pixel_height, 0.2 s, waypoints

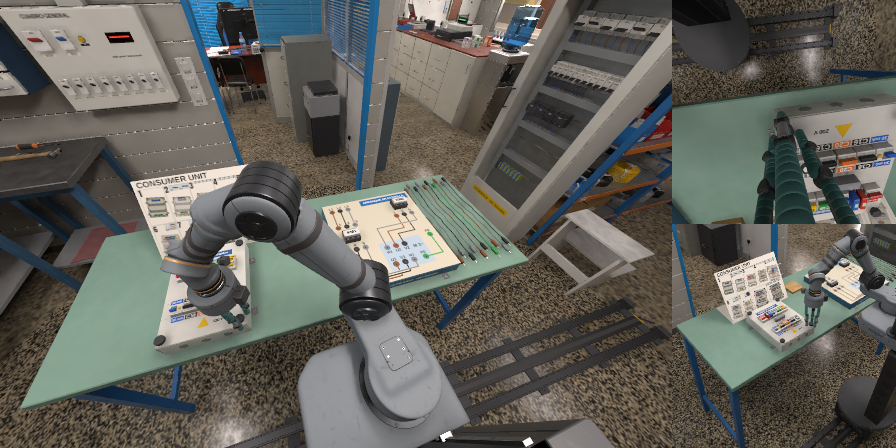R -276 661 247, 0 100 0, -62 0 -78, 35. Base. Camera 737, 0 73 68, 100 0 0

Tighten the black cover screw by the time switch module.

R238317076500488500476 B500501500
